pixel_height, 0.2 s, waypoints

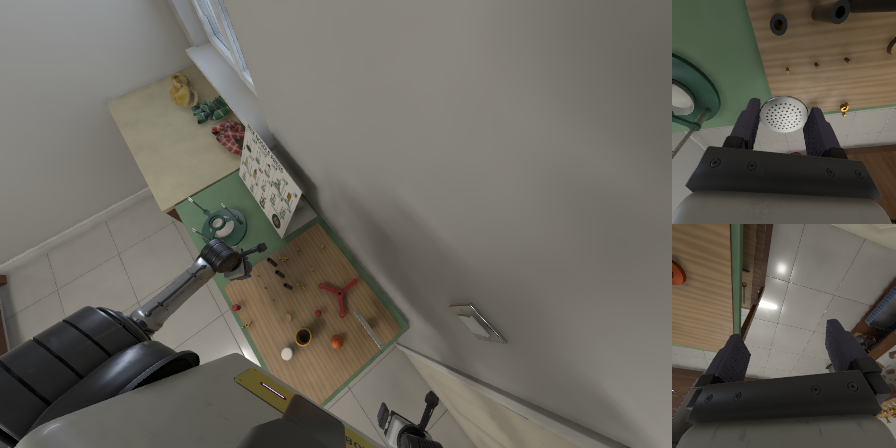R 172 757 -269, 0 100 0, 89 0 -46, 94. L -328 792 154, 0 100 0, 30 0 -95, 55. Base. Head 27 68. Camera 960, 0 93 38, 100 0 0

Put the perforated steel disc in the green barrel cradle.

R399422203500500500500 L233255185500502500495
